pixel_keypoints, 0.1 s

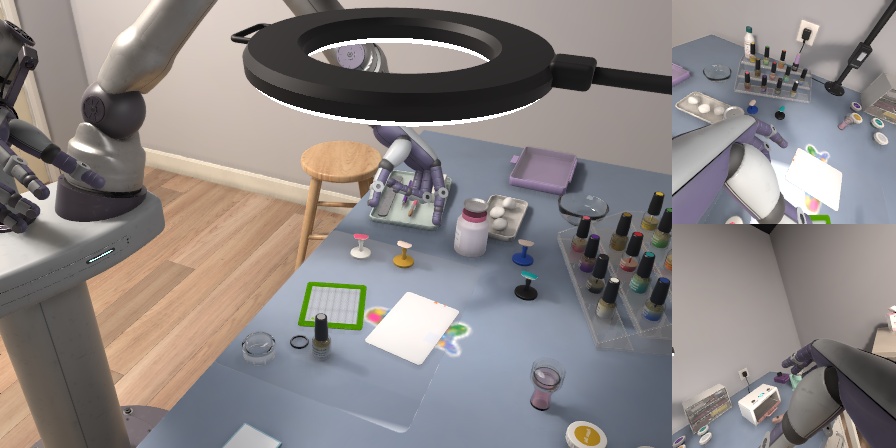R -307 -41 688, 82 57 2, -13 22 -97, 106, tips 16 -12 136, 28 115 137, 6 116 138, -18 116 134. L 112 -25 975, -21 95 -21, -91 -27 -30, 58, tips 17 4 137, 27 -105 138, 6 -37 98, -11 -30 88. Camera 641, 0 -85 -53

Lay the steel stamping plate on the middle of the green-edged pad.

R146355500 L589403487546496498594519488t500500500i501500500m500500500r500500500
